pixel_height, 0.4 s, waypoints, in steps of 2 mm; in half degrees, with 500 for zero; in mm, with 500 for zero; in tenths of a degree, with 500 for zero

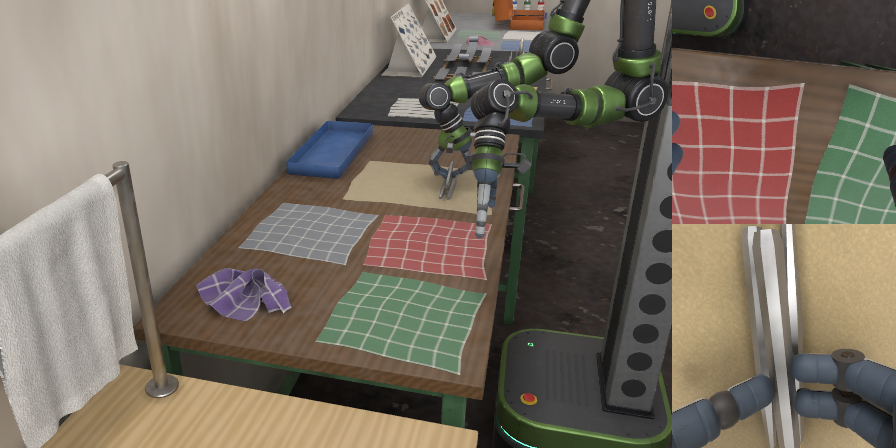R 298 710 1701, -9 100 4, -97 -10 24, 9, tips 0 -14 128, 12 12 130, -12 12 130. L 292 602 1230, 0 100 0, -28 0 -96, 126, tips 0 75 145, 12 -74 147, -12 -74 147. Base. Camera 1585, -1 45 89, 100 3 0

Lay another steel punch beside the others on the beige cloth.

R447183429496505492491t500507496i500496498m500495497 L482214491 B500500500
